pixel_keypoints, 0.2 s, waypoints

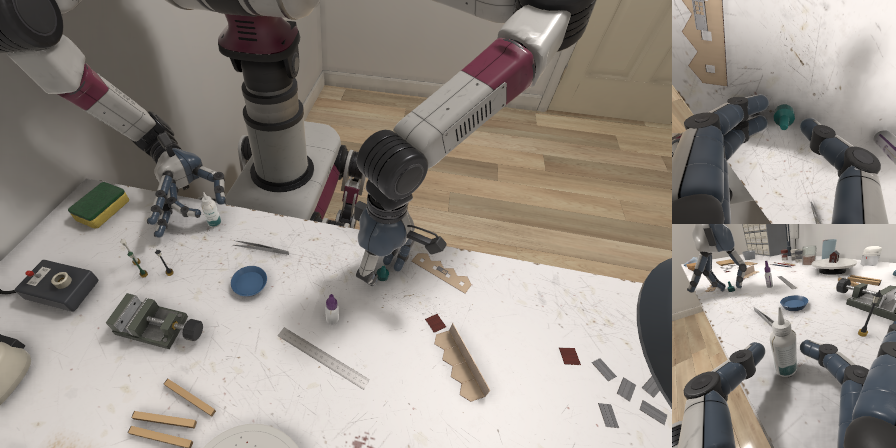R -256 -38 769, 63 69 -35, -76 49 -42, 35, tips 0 -29 144, 23 101 131, 0 24 145, -23 101 131. L 78 77 689, 2 67 75, -59 61 -53, 34, tips 0 26 145, 23 -24 146, 0 -25 146, -23 -100 131. Camera 588, -1 -67 -75

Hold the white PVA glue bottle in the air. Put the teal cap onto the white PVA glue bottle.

R342417499386462501358485497t500498502i500503497m500505501r500503497 L547499504534582503552548506t500500500i500500500m500501500r500497497
